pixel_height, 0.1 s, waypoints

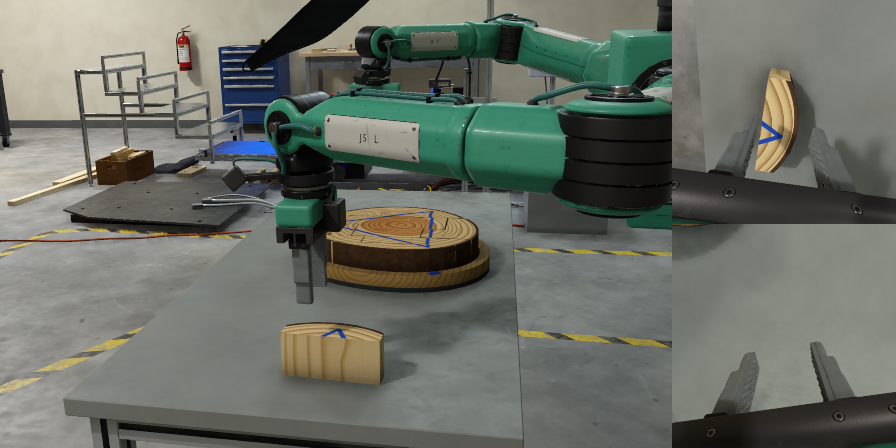R 82 267 1643, -1 100 0, -97 -1 23, 50. L -41 331 881, 1 100 0, 27 -1 96, 49. Camera 441, -1 27 96, 100 3 0

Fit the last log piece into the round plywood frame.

R375137173500500500500 L316291101500500500515
